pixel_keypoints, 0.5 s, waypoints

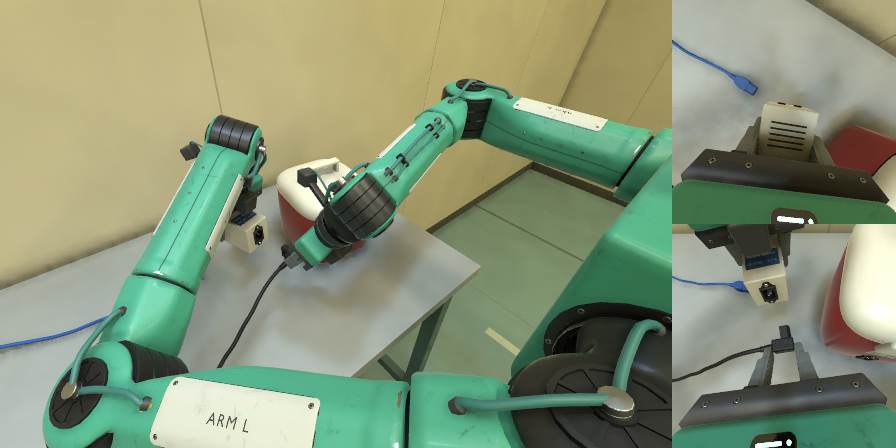R -70 58 611, -52 40 76, 55 -52 65, 31. L -215 4 676, -25 66 71, 53 -52 67, 56. Camera 555, 2 -77 -63

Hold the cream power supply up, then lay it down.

R489501499453544511459534479 L398434505408487499385512508
